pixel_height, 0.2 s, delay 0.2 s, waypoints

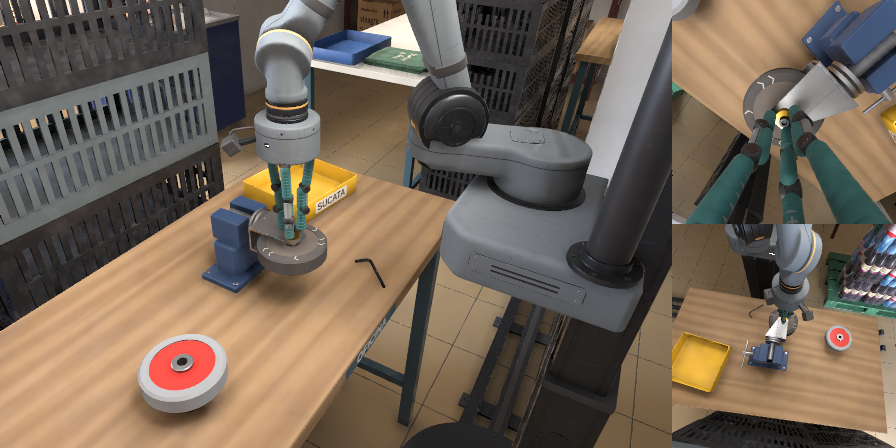R -67 479 717, 0 100 -1, -83 1 55, 22. Base. Camera 649, 1 55 83, 100 -2 0

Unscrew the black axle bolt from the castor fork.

R290224170501570500485 B500499500
